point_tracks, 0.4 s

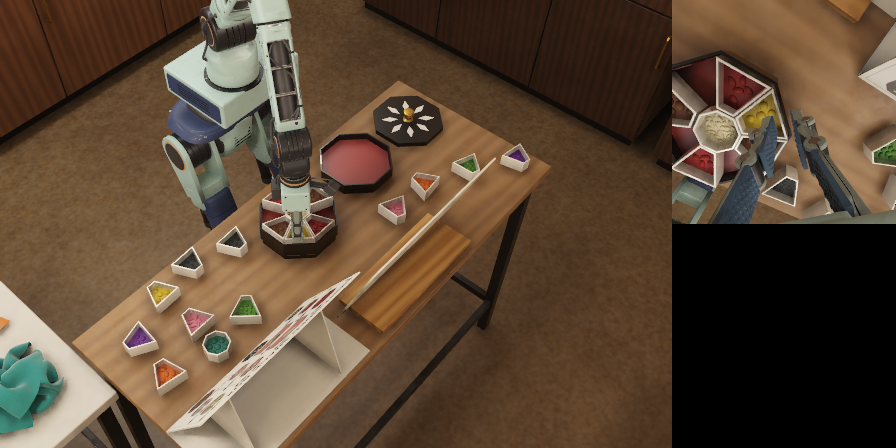R -88 14 1733, -1 62 78, 7 78 -62, 20. Base. Camera 1479, 1 -62 -78
0: (294.7, 195.1, 1.639)
1: (296.1, 222.4, 1.746)
2: (296.8, 236.2, 1.721)
base: (0.000, 0.000, 0.000)

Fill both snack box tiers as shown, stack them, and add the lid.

0: (272.3, 219.4, 1.586)
1: (275.0, 245.7, 1.693)
2: (275.1, 260.3, 1.668)
